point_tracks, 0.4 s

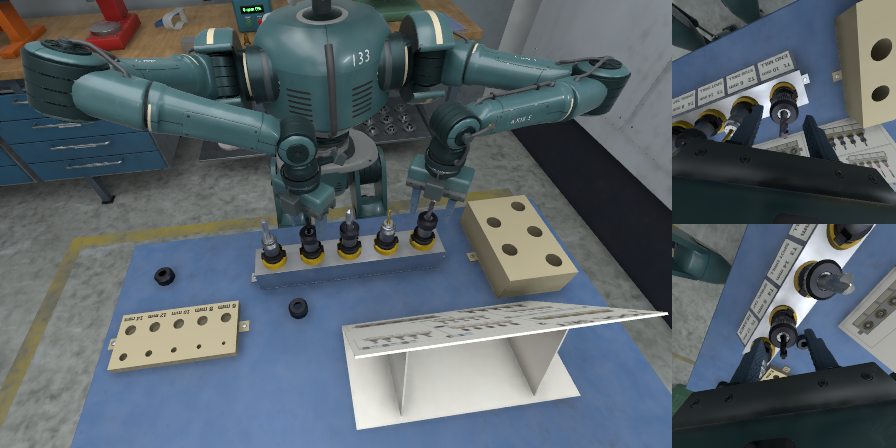R -56 5 676, 3 65 76, 81 43 -40, 56. L 196 -25 692, 3 64 76, 90 32 -30, 56. Base. Camera 690, -3 -64 -77
0: (301.4, 181.9, 0.585)
1: (293.3, 217.6, 0.691)
2: (322.2, 234.0, 0.661)
10: (441.2, 166.5, 0.601)
11: (447.2, 216.6, 0.681)
12: (411.3, 205.4, 0.704)
base: (0.000, 0.000, 0.000)

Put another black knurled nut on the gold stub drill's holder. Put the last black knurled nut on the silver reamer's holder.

0: (296.6, 146.5, 0.527)
1: (288.6, 191.4, 0.633)
2: (320.0, 208.0, 0.603)
10: (451.5, 130.2, 0.541)
11: (456.8, 189.8, 0.621)
12: (417.2, 178.5, 0.644)
